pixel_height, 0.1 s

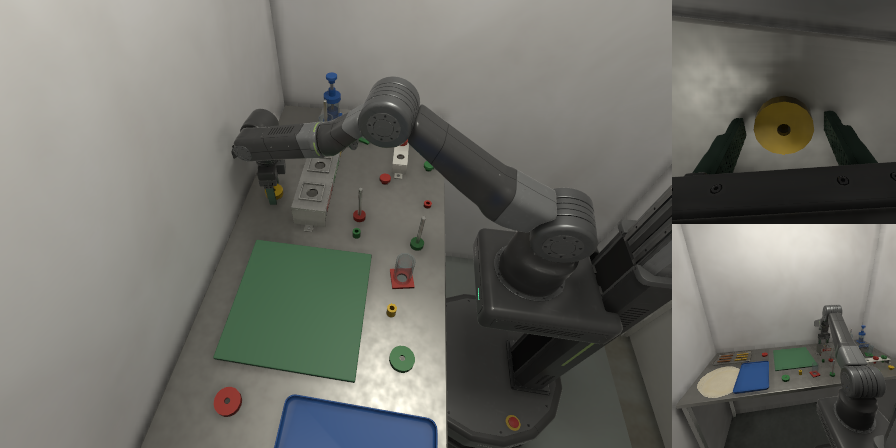R -199 810 771, 0 100 0, -3 0 100, 74. Base. Camera 824, -2 78 62, 100 2 0

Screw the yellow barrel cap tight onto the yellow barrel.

R273189014500500500460 B500500500
